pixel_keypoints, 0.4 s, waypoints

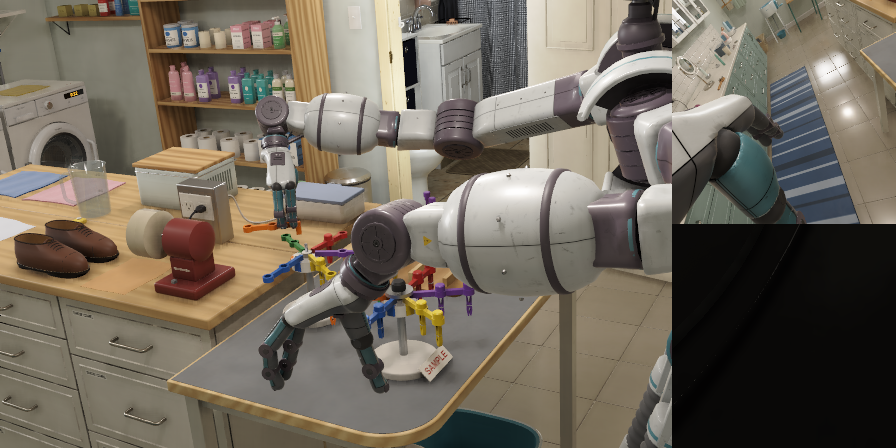R -108 -11 2077, 11 94 33, -4 34 -94, 4, tips 22 44 153, 30 68 155, 6 70 154. L -9 210 1215, 10 93 35, 94 3 -35, 119, tips 21 14 152, 30 -130 154, 6 -130 154. Base. Camera 952, -9 -93 -35

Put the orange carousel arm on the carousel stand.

R444447503450517502450521505t504524491i499484493m500492496 L484607500540732500446718500 B500500500
